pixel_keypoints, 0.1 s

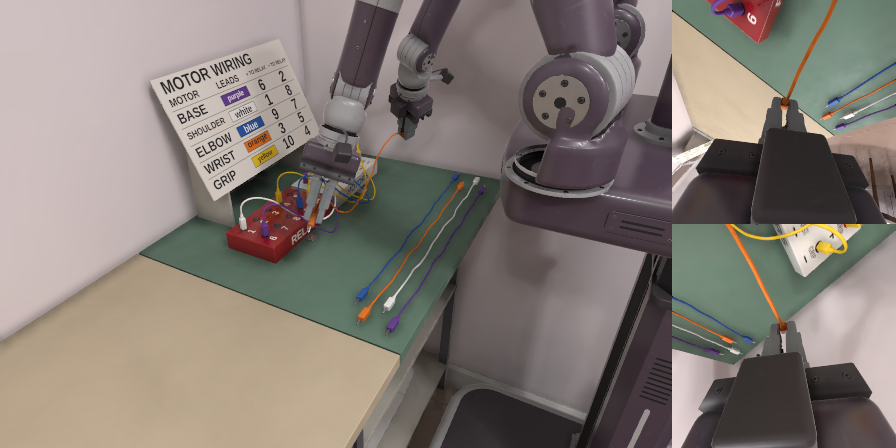R 170 -224 1152, 3 54 84, -59 -67 45, 11. L -37 -19 844, -29 91 30, 95 30 2, 11. Base. Camera 565, -4 -85 -53

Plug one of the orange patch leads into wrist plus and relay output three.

R566292507556358502552350499 L487370506473462532463458529 B500500500
